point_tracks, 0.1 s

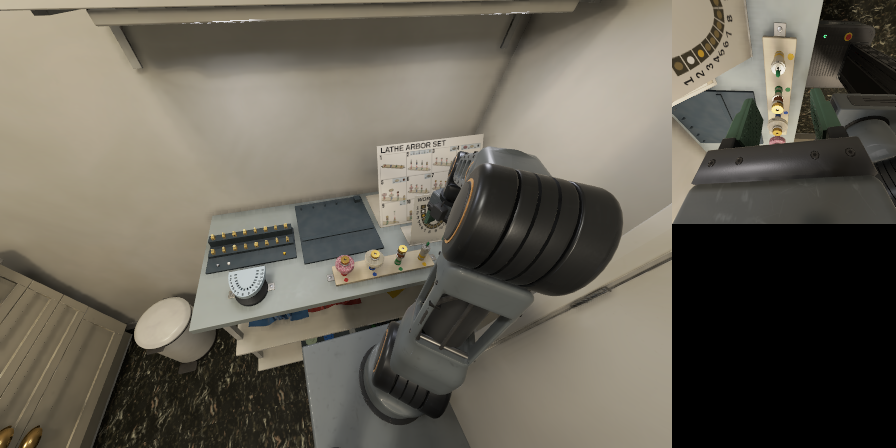R 292 8 630, 0 67 75, 44 67 -60, 60. Base. Camera 664, 0 -67 -75
0: (455.9, 193.1, 0.541)
1: (429.1, 216.4, 0.654)
2: (449.4, 235.8, 0.606)
base: (0.000, 0.000, 0.000)

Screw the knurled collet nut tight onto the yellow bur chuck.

done
